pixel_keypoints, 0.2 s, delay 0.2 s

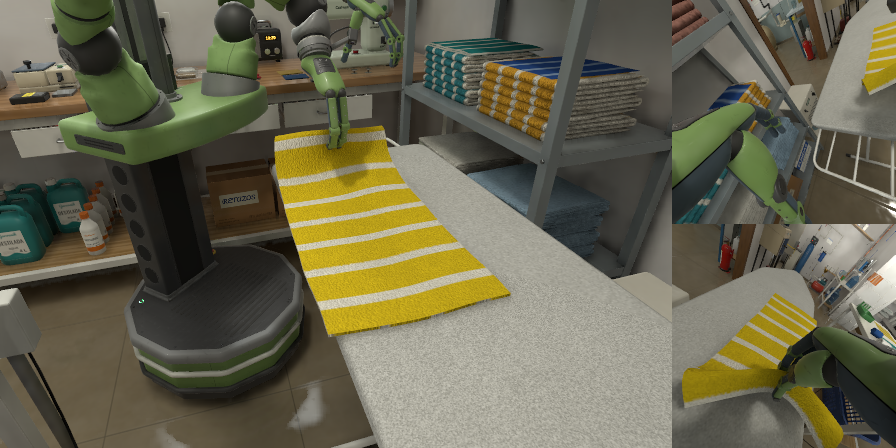R -6 -163 816, 3 86 51, 26 48 -84, 5, tips 15 34 146, 23 54 144, 6 54 143. L 82 -417 1066, 3 86 51, -87 -22 43, 118, tips 15 27 141, 23 -110 144, 6 -110 144. Camera 1236, -3 -86 -51

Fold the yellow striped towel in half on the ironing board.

R494278499494371496497376502t502525496i497485494m500494498 L531175500507252500556256500
